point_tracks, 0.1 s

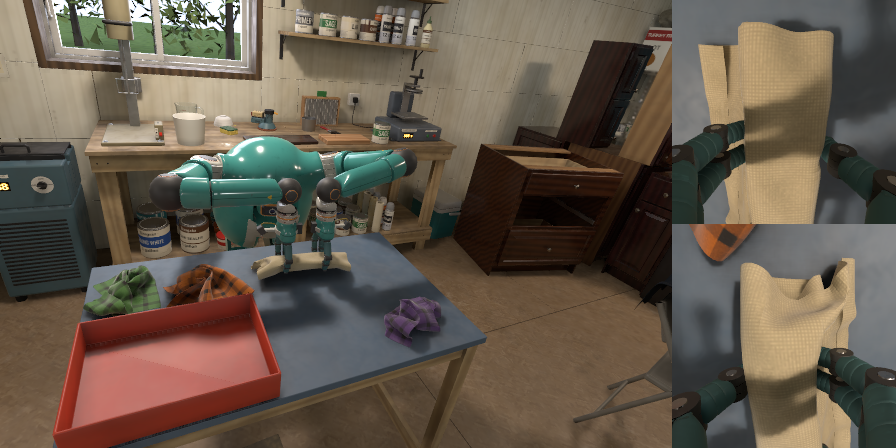R -156 118 1111, -11 88 45, -31 -47 83, 39, tips 0 -29 145, 12 27 146, -12 28 146. L -45 111 1150, -10 88 46, 31 47 -83, 54, tips 0 36 145, 12 -36 146, -12 -35 147. Base. Camera 689, 11 -88 -46
0: (285.4, 227.1, 1.056)
1: (285.2, 267.7, 1.086)
2: (281.4, 256.9, 1.135)
3: (0.000, -0.029, 0.145)
4: (0.012, 0.027, 0.146)
5: (-0.012, 0.028, 0.146)
10: (324.1, 224.7, 1.095)
11: (323.9, 265.3, 1.120)
12: (317.4, 252.2, 1.181)
13: (0.000, 0.036, 0.145)
14: (0.012, -0.036, 0.146)
15: (-0.012, -0.035, 0.147)
base: (0.000, 0.000, 0.000)

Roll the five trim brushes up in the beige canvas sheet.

0: (286.4, 222.4, 1.042)
1: (285.7, 262.2, 1.078)
2: (282.8, 254.3, 1.114)
3: (0.000, -0.021, 0.143)
4: (0.012, 0.019, 0.145)
5: (-0.012, 0.020, 0.145)
10: (325.3, 220.2, 1.080)
11: (324.2, 259.7, 1.113)
12: (319.3, 250.0, 1.158)
13: (0.000, 0.025, 0.144)
14: (0.012, -0.027, 0.145)
15: (-0.012, -0.027, 0.145)
